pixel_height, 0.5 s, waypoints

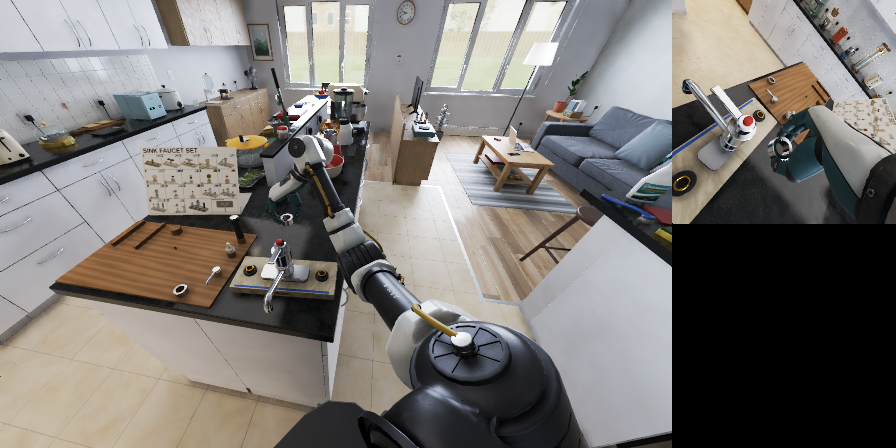R -149 414 541, 0 100 0, -99 0 -17, 30, tips 15 23 124, 23 68 125, 6 68 125, -10 43 56, -22 42 51. Base. Head -42 38. Camera 624, 0 63 78, 100 0 0

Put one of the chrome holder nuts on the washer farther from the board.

R316242175500459499485t502527491i498486496m500487495r500500500l501500500 B500500500
